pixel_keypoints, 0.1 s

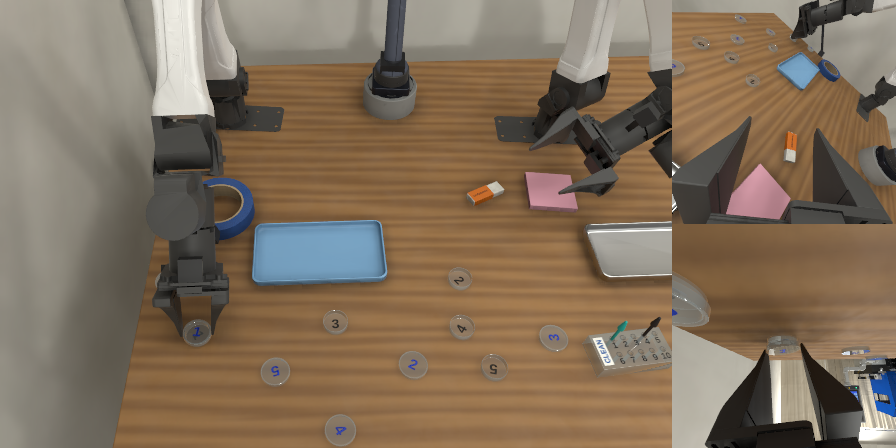R -190 141 759, 0 99 13, 98 -2 18, 38. L 315 -83 815, -86 50 13, -45 -85 28, 75. Camera 702, 0 -62 -78

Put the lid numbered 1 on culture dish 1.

R351526499339657503380652496 L787350500
